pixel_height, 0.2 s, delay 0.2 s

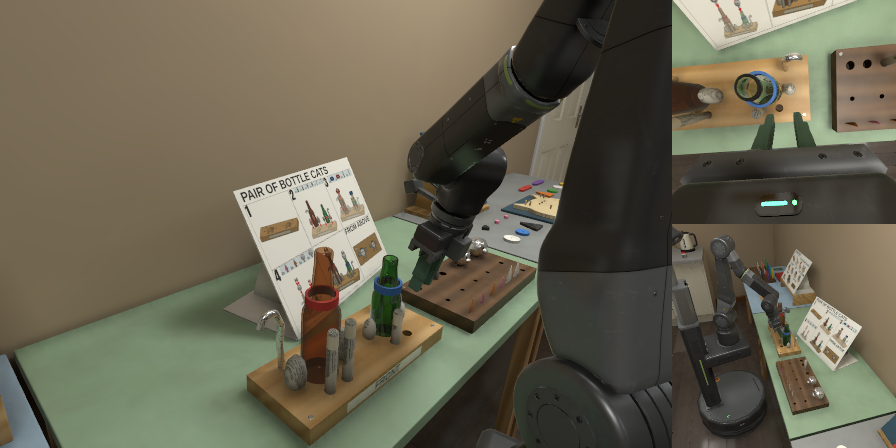R 168 343 652, -20 96 18, 69 0 73, 27. Base. Camera 483, 2 35 94, 100 -5 0

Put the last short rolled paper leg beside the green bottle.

R435257142500500500505 B500500500
